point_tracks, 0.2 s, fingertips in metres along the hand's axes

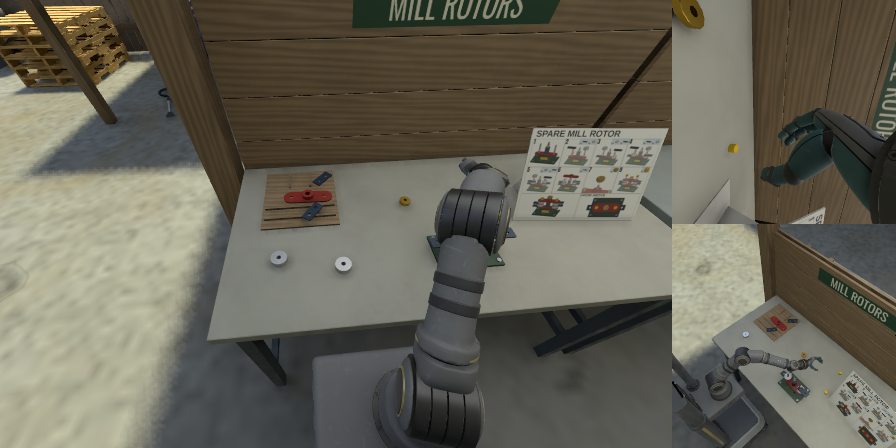R 434 -155 816, 60 11 79, -39 -82 41, 45, tips 12 11 105, 18 68 106, 4 68 105. Base. Head -6 49. Camera 670, 0 -66 -75
0: (463.7, 163.1, 0.721)
1: (477.9, 181.9, 0.802)
2: (465.5, 166.8, 0.829)
3 thumb: (0.012, 0.011, 0.105)
4 index: (0.018, 0.068, 0.106)
5 middle: (0.004, 0.068, 0.105)
base: (0.000, 0.000, 0.000)
head: (-0.098, 0.850)

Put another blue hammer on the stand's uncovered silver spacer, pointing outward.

0: (455.2, 156.8, 0.739)
1: (479.7, 179.2, 0.790)
2: (468.4, 166.0, 0.830)
head: (-0.101, 0.849)
